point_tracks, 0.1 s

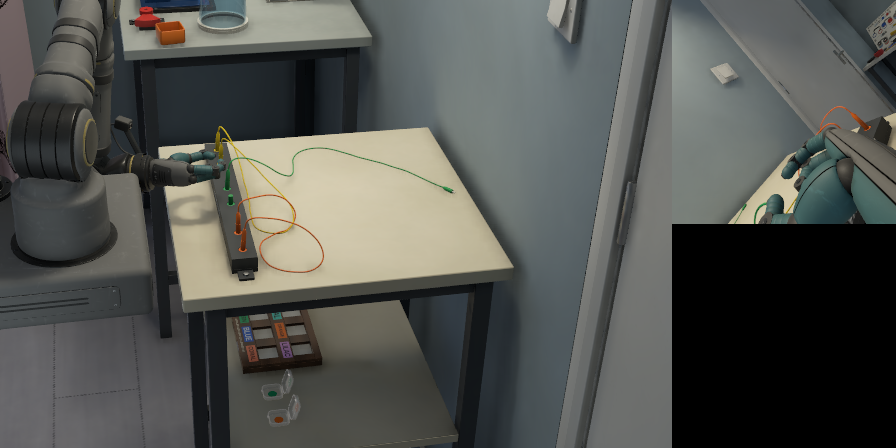R -189 -107 1837, 85 -28 45, 53 37 -76, 10, tips 14 23 90, 15 56 92, 5 37 62. Base. Camera 965, 3 -85 -52
0: (152.6, 177.0, 1.783)
1: (215.8, 154.9, 1.849)
2: (224.2, 161.0, 1.826)
3: (0.014, 0.023, 0.090)
4: (0.015, 0.056, 0.092)
5: (0.005, 0.037, 0.062)
base: (0.000, 0.000, 0.000)

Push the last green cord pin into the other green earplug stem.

0: (151.2, 165.1, 1.771)
1: (214.9, 143.1, 1.837)
2: (223.3, 149.1, 1.813)
